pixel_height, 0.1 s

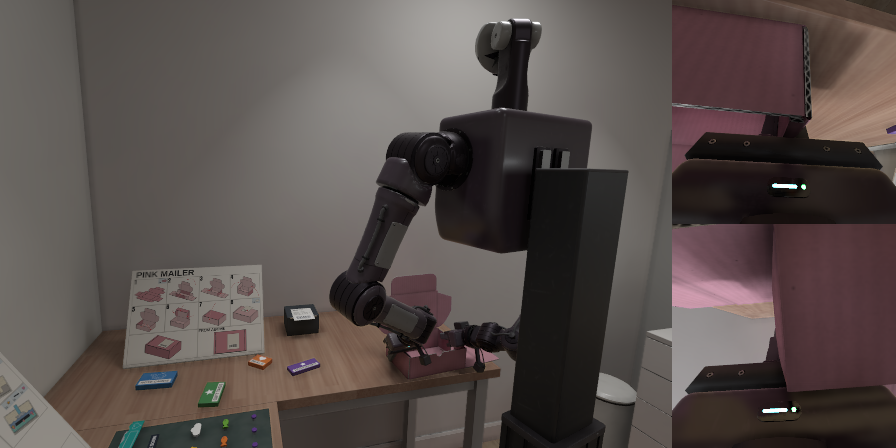R 382 544 1101, -33 41 85, -93 0 -36, 2. L 197 579 1024, -20 82 53, -93 1 -36, 13. Base. Camera 602, 0 15 99, 100 -2 0

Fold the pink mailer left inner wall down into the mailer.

R444335056502500500499 L393358012501499501501 B500500500
